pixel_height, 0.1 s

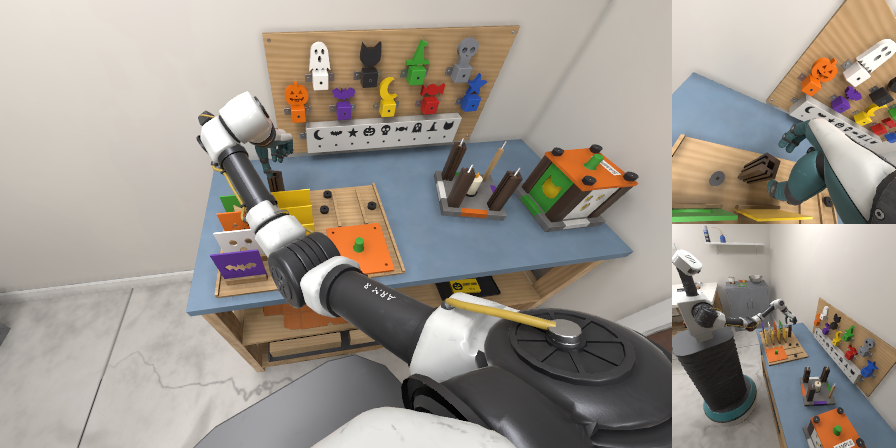R -159 470 585, 0 100 -1, 17 1 98, 50, tips 15 14 125, 23 80 126, 7 79 125, -10 40 66, -22 39 59. Base. Head -29 49. Camera 642, 1 77 63, 100 -2 0

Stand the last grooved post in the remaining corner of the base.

R273165167500500500499t500500500i500500500m500501500r500499499l500500500 B500500500 E500499
